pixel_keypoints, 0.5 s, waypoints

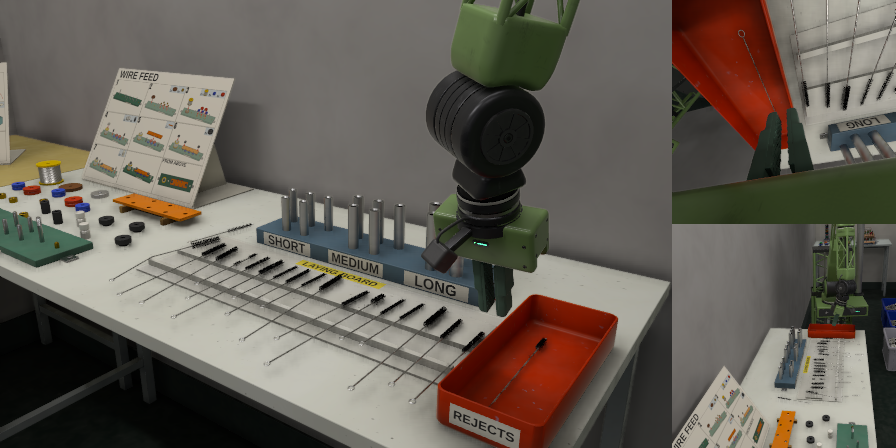R 186 102 735, 18 83 52, -80 -18 58, 10. Base. Camera 1206, -1 -94 -33

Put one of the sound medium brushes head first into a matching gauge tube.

R597549457636637494613627494 B500500500
